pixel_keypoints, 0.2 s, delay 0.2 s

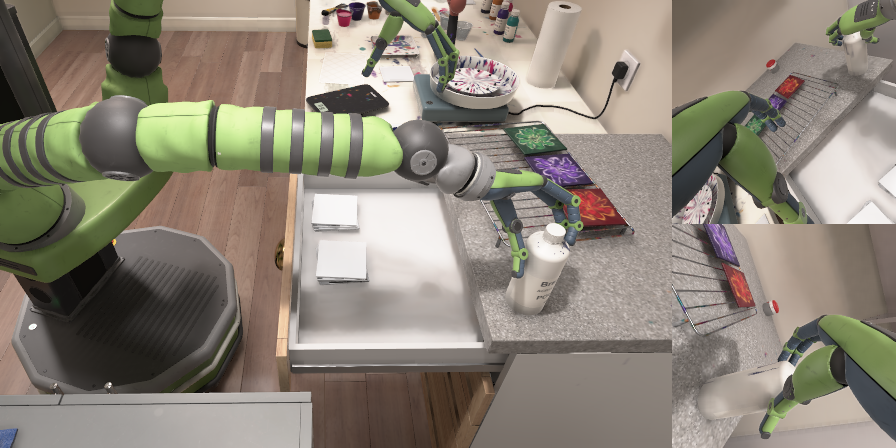R 298 40 716, 48 85 22, 83 -52 18, 75, tips 15 -7 144, 23 83 144, 6 83 144. L 122 -265 893, -2 72 69, -95 -22 21, 118, tips 15 27 141, 23 -110 144, 6 -110 144. Camera 766, 2 -72 -69

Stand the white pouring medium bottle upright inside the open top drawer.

R669441506680571507724525505t500504501i500493500m500497500 L574179500
